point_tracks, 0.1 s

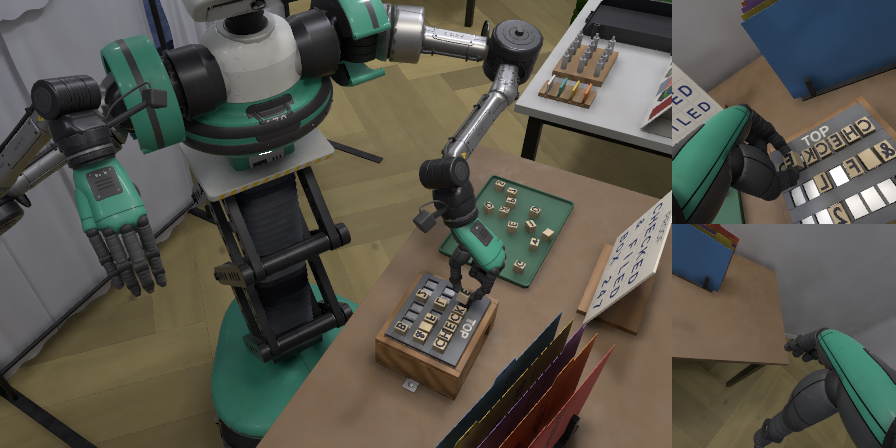R -262 39 822, 5 72 69, 48 59 -65, 96, tips 15 -12 123, 21 106 124, 4 106 125, -13 107 122, -28 104 102. L 229 117 1052, -13 75 64, -84 -43 33, 7, tips 15 -30 124, 16 -60 125, 6 -45 63, -10 -42 56, -22 -41 51. Base. Camera 954, -5 -71 -70
0: (116.1, 184.4, 0.738)
1: (131.7, 226.0, 0.859)
2: (154.7, 279.3, 0.784)
3: (0.015, -0.012, 0.123)
4: (0.021, 0.106, 0.124)
5: (0.004, 0.106, 0.125)
6: (-0.013, 0.107, 0.122)
7: (-0.028, 0.104, 0.102)
10: (486.2, 239.5, 0.975)
11: (459.2, 286.5, 1.057)
12: (473.4, 293.7, 1.048)
13: (0.015, -0.030, 0.124)
14: (0.016, -0.060, 0.125)
15: (0.006, -0.045, 0.063)
16: (-0.010, -0.042, 0.056)
17: (-0.022, -0.041, 0.051)
base: (0.000, 0.000, 0.000)

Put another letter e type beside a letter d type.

0: (116.2, 184.1, 0.738)
1: (131.8, 225.8, 0.859)
2: (154.8, 279.0, 0.784)
10: (486.8, 240.2, 0.977)
11: (461.3, 288.0, 1.057)
12: (471.8, 293.3, 1.051)
13: (0.017, -0.044, 0.120)
14: (0.018, -0.048, 0.121)
16: (-0.011, -0.042, 0.056)
17: (-0.021, -0.041, 0.051)
